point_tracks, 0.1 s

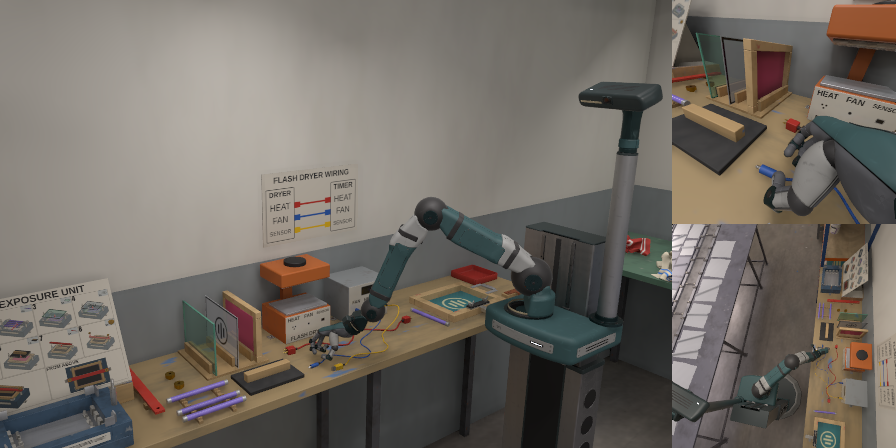R -57 424 1942, -42 90 -15, -67 -20 71, 15, tips 18 26 106, 17 68 107, 6 43 74. Base. Camera 936, 1 -97 -26
0: (332.9, 322.0, 1.959)
1: (320.6, 358.8, 1.929)
2: (313.5, 354.9, 1.954)
3: (0.018, 0.026, 0.106)
4: (0.017, 0.068, 0.107)
5: (0.006, 0.043, 0.074)
base: (0.000, 0.000, 0.000)

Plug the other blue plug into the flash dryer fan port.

0: (329.5, 328.7, 1.958)
1: (317.4, 365.7, 1.927)
2: (310.2, 361.9, 1.951)
3: (0.018, 0.027, 0.106)
5: (0.006, 0.043, 0.075)
